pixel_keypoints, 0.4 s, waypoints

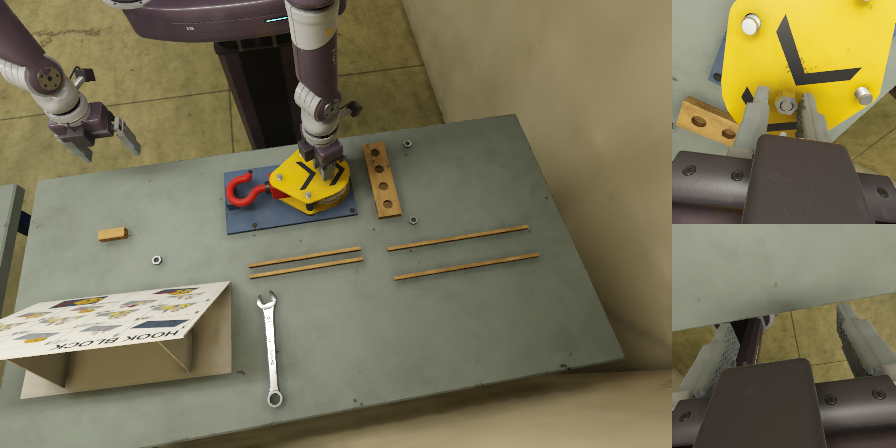R -489 -158 802, 1 39 92, -99 15 -6, 94. L -28 -125 834, 1 41 91, -50 -79 36, 29. Base. Camera 816, 0 -40 -92

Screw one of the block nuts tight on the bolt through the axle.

R240335500 L484367500475414491497417509 B500500500
